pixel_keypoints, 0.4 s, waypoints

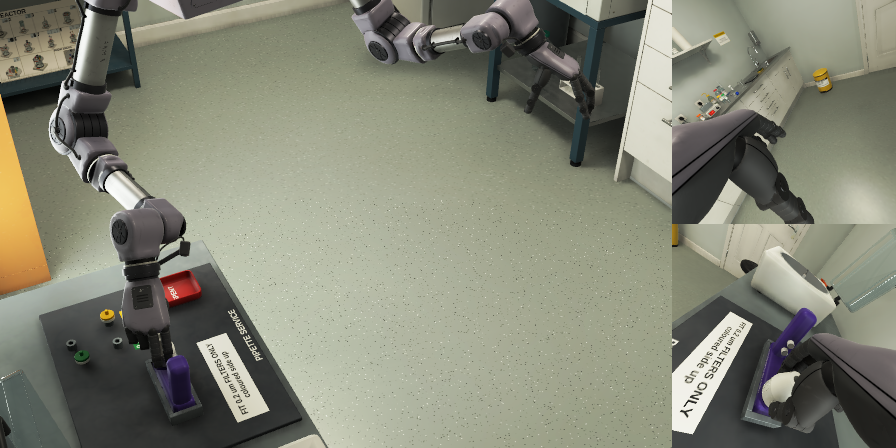R -310 225 1614, 2 80 60, 22 58 -79, 32, tips 14 23 124, 23 71 125, 5 70 125, -12 42 56, -28 39 51. L 455 -234 1853, 8 87 49, -94 -10 32, 96, tips 15 12 123, 26 -105 124, 5 -106 125, -16 -106 122, -40 -102 103. Base. Camera 1990, -2 -80 -60

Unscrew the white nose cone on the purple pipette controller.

R318612499319681492335692508t505540483i498478493m500477491r500500500l500500501 L721245500691326500748331500 B500500500
